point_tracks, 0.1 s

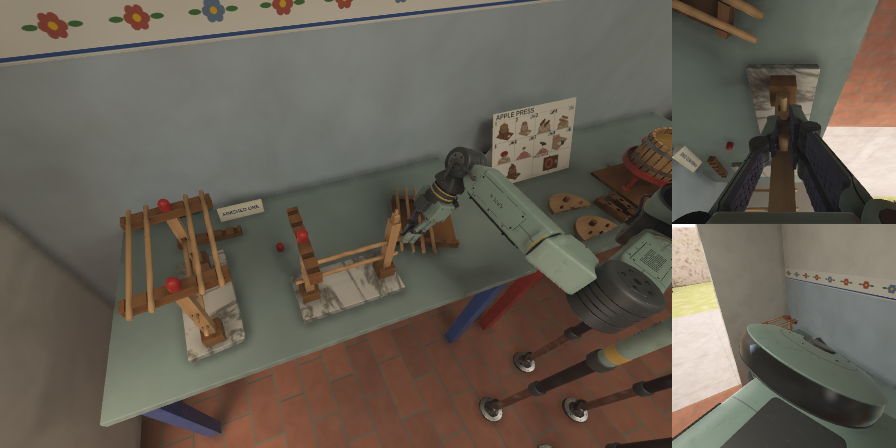R 201 31 845, -40 69 60, 34 72 -61, 11. Base. Camera 1590, 0 -64 -76
0: (432.5, 202.4, 0.773)
1: (404.5, 230.0, 0.855)
2: (409.8, 238.1, 0.836)
base: (0.000, 0.000, 0.000)

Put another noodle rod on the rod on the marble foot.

0: (430.5, 202.8, 0.772)
1: (403.6, 231.9, 0.850)
2: (407.0, 237.2, 0.838)
